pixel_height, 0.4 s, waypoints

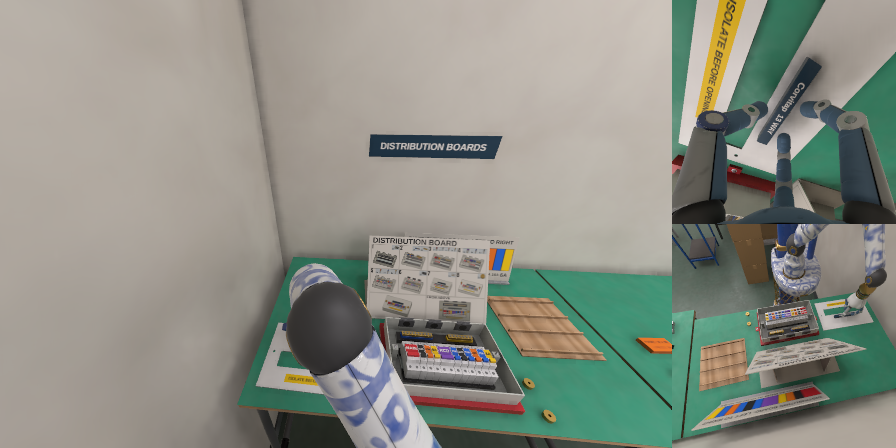R -53 675 421, 0 100 0, 10 0 99, 43, tips 0 -30 147, 26 15 147, -26 15 147. Base. Camera 720, 0 51 86, 100 0 0

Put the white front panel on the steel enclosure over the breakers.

R319342021501500501501t500500500i500500500m500500500
